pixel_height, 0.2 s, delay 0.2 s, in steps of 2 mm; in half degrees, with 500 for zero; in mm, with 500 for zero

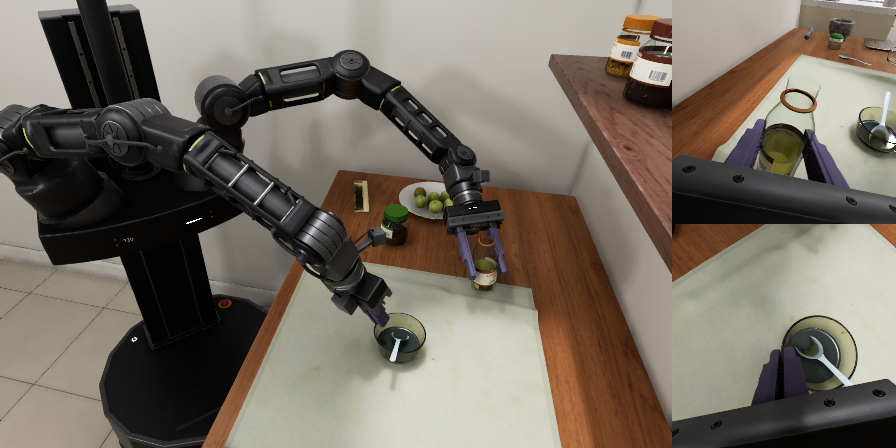R 81 613 562, 41 89 21, 72 -17 -68, 5. L 297 566 640, 9 46 -89, -99 14 -3, 47. Camera 1427, 0 58 82, 100 0 0

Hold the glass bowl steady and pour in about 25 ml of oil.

R378316407500500500500 L471301430504526494495
